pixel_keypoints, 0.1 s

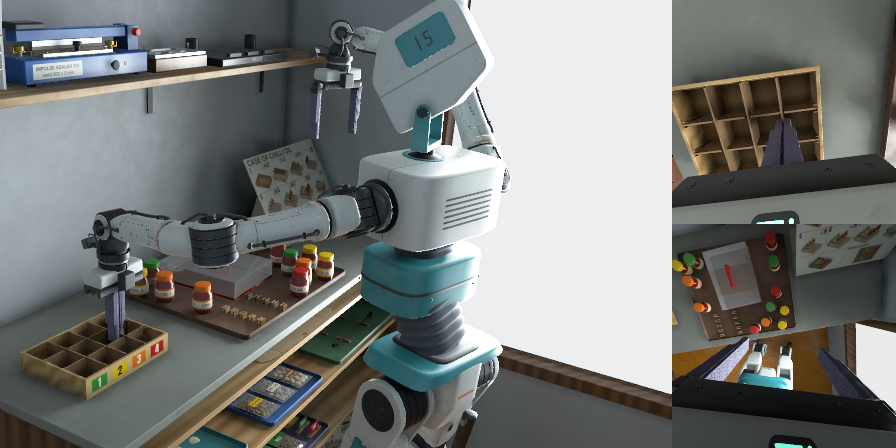R -6 -249 1922, -8 94 33, 72 -18 67, 128. L -486 244 1583, -8 94 33, 46 -26 85, 2. Base. Camera 1679, 8 -94 -33

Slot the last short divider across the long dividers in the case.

R500294500 L279590500286659504275669497 B500500500
